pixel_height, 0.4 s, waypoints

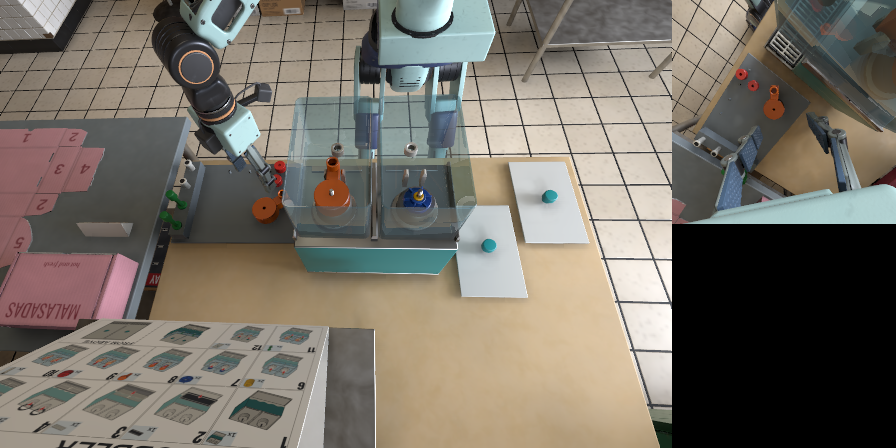R -216 555 376, 1 100 0, 78 -1 -63, 78. Base. Camera 780, -7 91 41, 100 7 0

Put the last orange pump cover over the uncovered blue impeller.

R256196098500508500500 B500500500
